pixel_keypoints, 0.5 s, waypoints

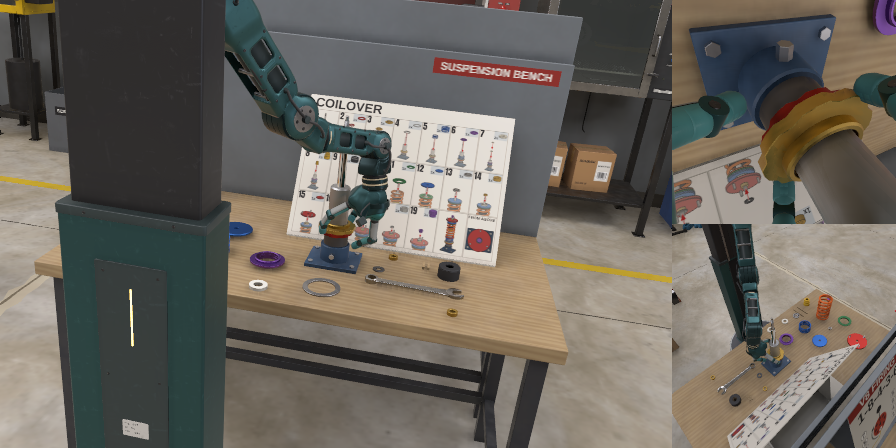R 24 22 1572, -46 65 61, -62 -72 31, 88, tips 0 -38 151, 53 30 153, -50 29 153. Base. Camera 692, 9 -92 -37

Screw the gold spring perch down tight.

R502466479498536486500491502t500500500i484491500m516490499 B500500500
